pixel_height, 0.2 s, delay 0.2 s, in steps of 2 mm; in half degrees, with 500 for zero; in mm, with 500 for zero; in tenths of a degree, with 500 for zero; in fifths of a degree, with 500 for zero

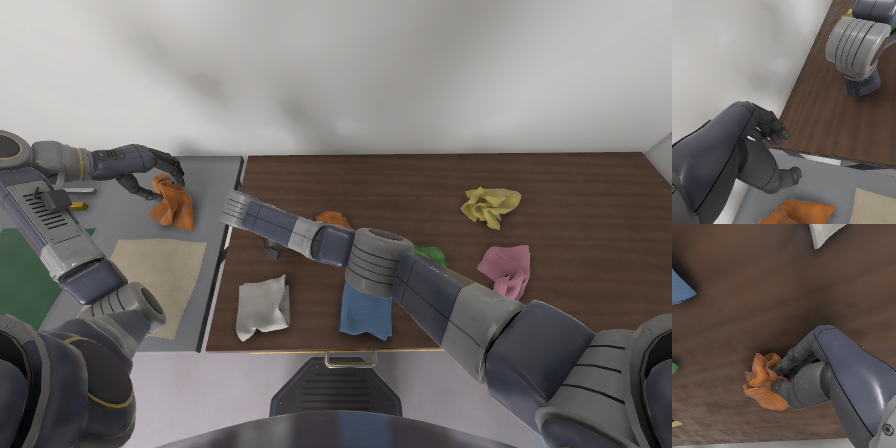R -38 625 382, 86 29 42, -26 96 -13, 0, tips 15 34 124, 22 50 125, 5 49 126, -13 47 122, -28 49 110. L -370 468 391, 19 97 15, -75 25 -61, 40, tips 15 -19 125, 21 -74 126, 4 -75 125, -12 -75 122, -28 -77 109. Base. Head 0 57. Camera 1470, 0 84 54, 100 0 0

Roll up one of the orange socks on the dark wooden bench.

R317229422498501504499t505541479i496476487m500487492r500500500l500500500 L167187501500500500499t500500500i500500500m500500500r500499500l500499500
